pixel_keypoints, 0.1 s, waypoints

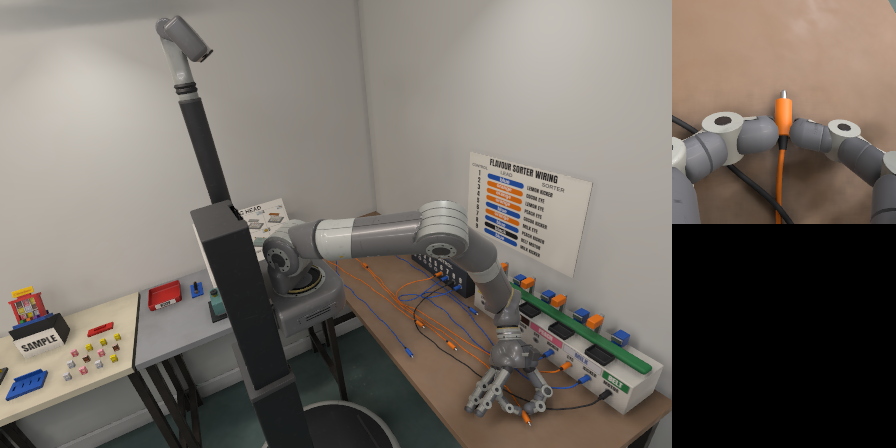R 468 471 869, 3 94 -35, -100 1 -6, 7, tips 0 -16 158, 30 125 157, 0 14 161, -30 124 157. Base. Camera 882, -14 -88 -45

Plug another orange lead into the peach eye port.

R676703498689780500681780500t500504501i500500500m500494499r500500500 B500500501
